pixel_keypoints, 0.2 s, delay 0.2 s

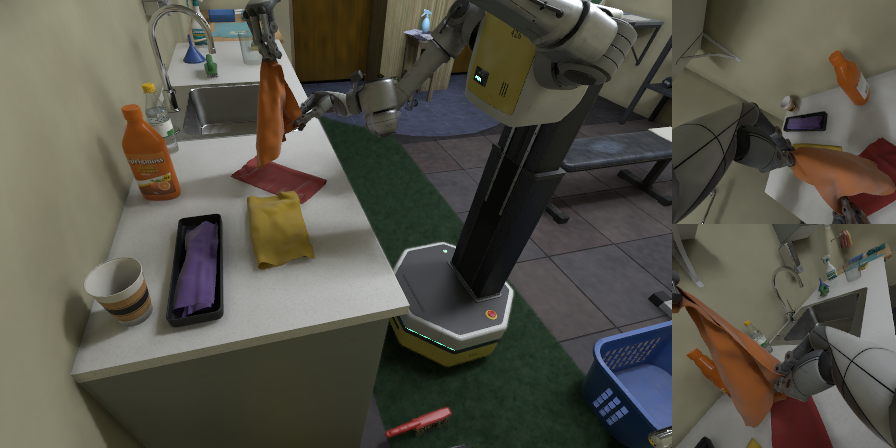R -105 -283 943, -79 61 -6, -50 -59 63, 0, tips 17 43 135, 28 52 135, 7 53 136, -11 51 131. L -152 -391 797, 14 85 51, 55 -50 67, 0, tips 17 -44 136, 25 -57 137, 6 -53 135, -11 -51 131. Base. Camera 1505, 3 -75 -66

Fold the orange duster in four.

R487290512460336512455332510t502522491i494488494m499494496r500500500 L421157501437247502431249503t503476490i496515494m500504497r500500500 B500500500
